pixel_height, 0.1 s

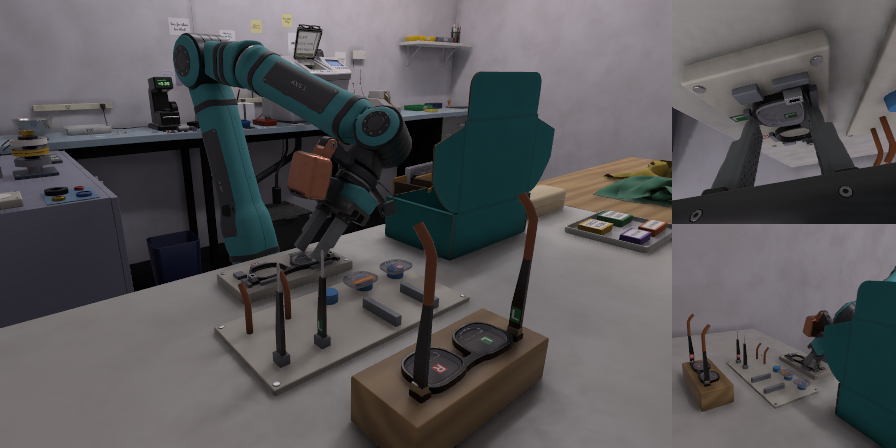R -42 265 664, -55 75 -37, 58 2 -81, 41. Camera 304, 0 32 95, 100 0 0

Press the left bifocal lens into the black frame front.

R310245042500500500500
